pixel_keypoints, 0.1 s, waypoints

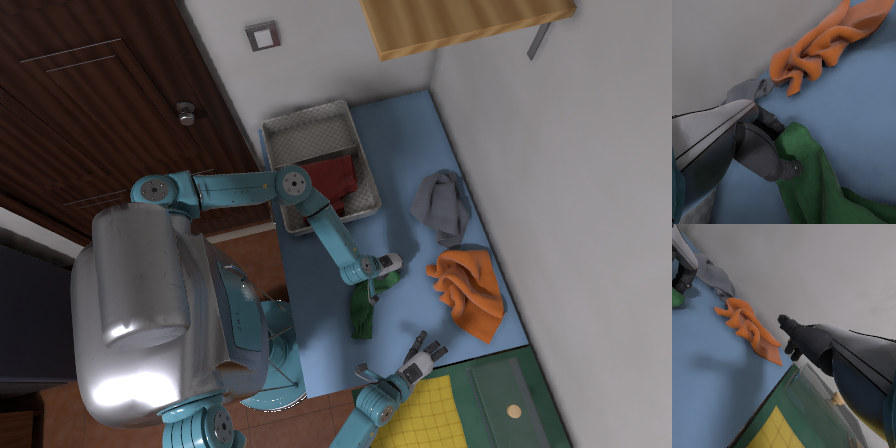R 233 357 1070, 38 14 91, 74 -63 -21, 0, tips 64 96 80, 23 81 105, 5 85 111. L 164 150 1252, 7 37 93, -84 52 -14, 33, tips 14 -20 124, 21 -67 126, 4 -68 125. Base. Camera 2044, -7 -37 -93

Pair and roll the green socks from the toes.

R576711502583702501589696501t500500500i500500500m500500500 L552555501545577502555567501t501494500i500508500m500507500 B500501500
